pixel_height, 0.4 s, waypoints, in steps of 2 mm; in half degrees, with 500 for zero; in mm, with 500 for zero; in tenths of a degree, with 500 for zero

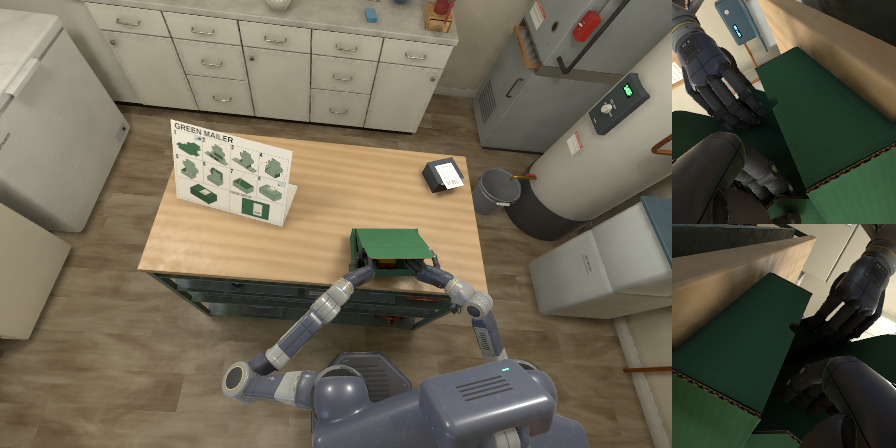R 373 986 395, -12 24 96, -99 0 -12, 70, tips 15 4 124, 21 89 125, 4 89 126, -12 90 122, -27 95 107. L 173 985 389, 4 23 97, -100 0 5, 0, tips 15 -39 122, 21 -51 125, 4 -51 123, -12 -50 120, -28 -52 109. Base. Camera 1972, 8 89 45, 100 -9 0

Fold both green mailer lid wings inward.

R419254494499500499501t500500500i500500500m500500500r500500500l499496501 L361254492497500500500t502475488i498525485m500503499r500502499l500499500 B500500500
